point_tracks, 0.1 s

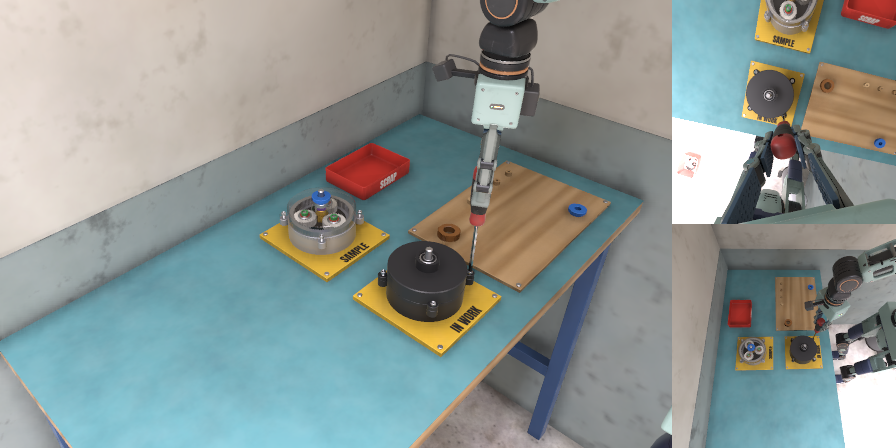R 222 -58 889, 1 80 60, 27 -58 77, 31. Base. Camera 1583, -1 -80 -60
0: (494.5, 112.4, 0.817)
1: (480.5, 194.0, 0.869)
2: (483.2, 176.1, 0.908)
base: (0.000, 0.000, 0.000)

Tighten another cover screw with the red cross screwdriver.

0: (494.8, 113.9, 0.819)
1: (478.5, 188.7, 0.886)
2: (485.9, 183.5, 0.897)
